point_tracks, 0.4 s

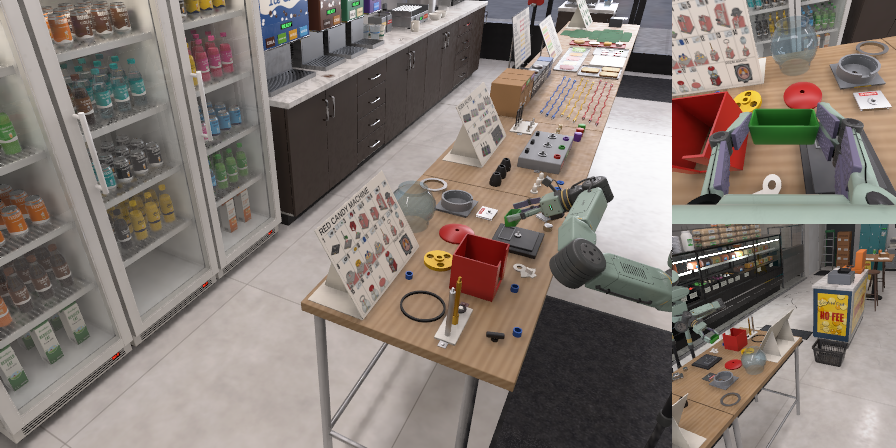R 575 -33 1586, -73 25 63, 55 -34 77, 79. Base. Camera 998, -3 -85 -53
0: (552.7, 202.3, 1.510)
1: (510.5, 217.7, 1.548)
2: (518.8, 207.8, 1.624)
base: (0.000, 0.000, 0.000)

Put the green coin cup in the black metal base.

0: (549.8, 214.5, 1.612)
1: (509.0, 222.4, 1.650)
2: (515.4, 211.2, 1.715)
